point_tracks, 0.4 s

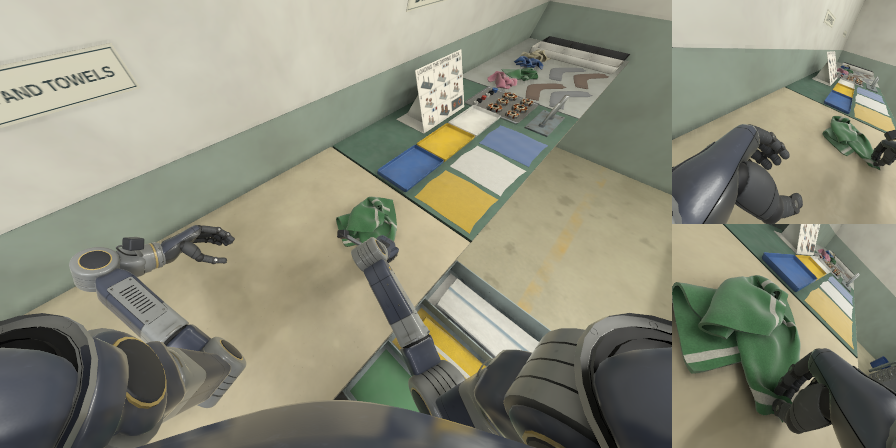R 139 114 773, 0 58 82, 61 -64 45, 3, tips 16 39 123, 21 56 125, 4 58 125, -13 53 122, -28 54 109. L -298 68 602, 76 38 52, 0 81 -58, 47, tips 15 -16 125, 21 -78 126, 4 -78 126, -12 -78 122, -28 -80 109. Base. Head 0 54. Camera 1511, 0 -58 -81
0: (381.1, 237.7, 0.675)
1: (373.5, 258.3, 0.767)
2: (377.1, 253.6, 0.778)
3: (0.016, 0.039, 0.123)
4: (0.021, 0.056, 0.125)
5: (0.004, 0.058, 0.125)
6: (-0.013, 0.053, 0.122)
7: (-0.028, 0.054, 0.109)
10: (173.1, 232.4, 0.539)
11: (220.4, 259.5, 0.582)
12: (227.6, 237.7, 0.621)
13: (0.015, -0.016, 0.125)
14: (0.021, -0.078, 0.126)
15: (0.004, -0.078, 0.126)
16: (-0.012, -0.078, 0.122)
17: (-0.028, -0.080, 0.109)
base: (0.000, 0.000, 0.000)
head: (0.000, 0.950)

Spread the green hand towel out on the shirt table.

0: (381.4, 237.2, 0.672)
1: (374.0, 257.9, 0.765)
2: (377.1, 253.8, 0.774)
3: (0.017, 0.053, 0.118)
4: (0.020, 0.048, 0.122)
5: (0.005, 0.053, 0.124)
6: (-0.013, 0.052, 0.122)
7: (-0.028, 0.053, 0.109)
10: (180.6, 230.1, 0.538)
11: (227.4, 255.7, 0.590)
12: (232.6, 238.5, 0.621)
13: (0.015, -0.023, 0.125)
14: (0.021, -0.072, 0.126)
15: (0.004, -0.072, 0.126)
16: (-0.012, -0.072, 0.122)
17: (-0.028, -0.074, 0.109)
head: (0.002, 0.950)
